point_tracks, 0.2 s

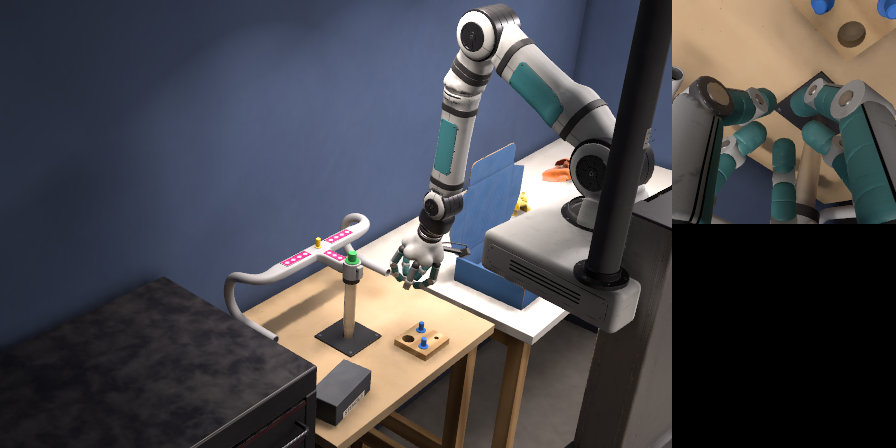R 179 132 2055, -24 71 66, -80 23 -55, 28, tips 0 -22 147, 20 -7 147, 13 17 146, -13 18 146, -20 -6 146. Base. Camera 1251, 4 -88 -47
0: (424.2, 242.9, 1.976)
1: (416.3, 274.7, 2.068)
2: (401.3, 280.1, 2.042)
3: (0.000, -0.022, 0.147)
4: (0.020, -0.007, 0.147)
5: (0.013, 0.017, 0.146)
6: (-0.013, 0.018, 0.146)
7: (-0.020, -0.006, 0.146)
base: (0.000, 0.000, 0.000)

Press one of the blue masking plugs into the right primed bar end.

0: (437.2, 262.4, 1.984)
1: (427.7, 292.2, 2.078)
2: (411.4, 295.6, 2.055)
4: (0.020, -0.006, 0.146)
6: (-0.013, 0.018, 0.147)
7: (-0.021, -0.006, 0.146)
